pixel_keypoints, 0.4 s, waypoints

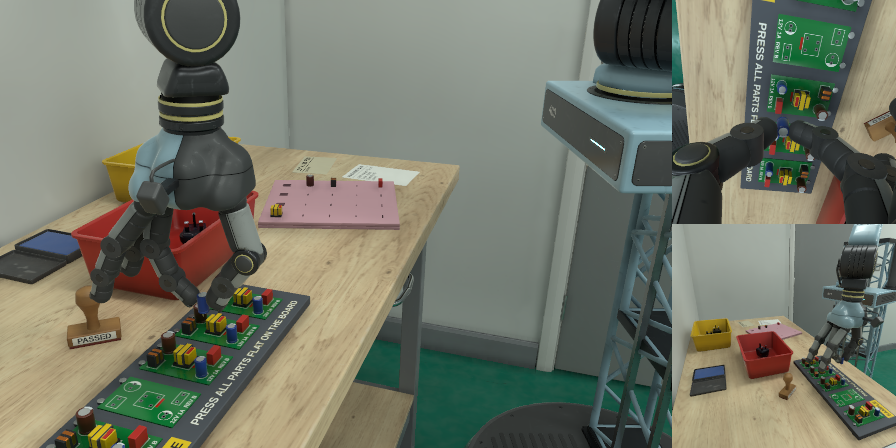R -142 68 656, -4 92 40, -97 -13 20, 8, tips 0 -18 176, 30 100 173, 0 14 178, -30 101 174. Camera 431, 0 -92 -39

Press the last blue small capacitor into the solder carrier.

R320526401339695409320689408t500505498i500500500m500493497r500500500
